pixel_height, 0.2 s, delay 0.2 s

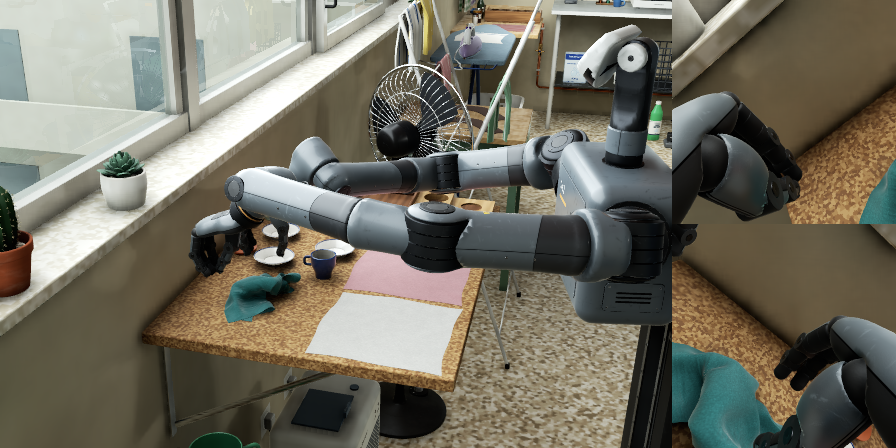R -147 696 1526, 0 100 -2, -98 0 22, 52, tips 17 13 123, 27 81 125, 6 81 125, -16 81 121. L -224 664 1380, -11 99 7, 94 13 -32, 0, tips 16 -41 123, 24 -52 125, 6 -50 124, -13 -52 121. Base. Camera 794, 0 39 92, 100 0 0

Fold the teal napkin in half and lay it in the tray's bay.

R258246100500500500500t500500500i500500499m500500500r500500500 L216264130t501497500i500503499m500501500r500500500
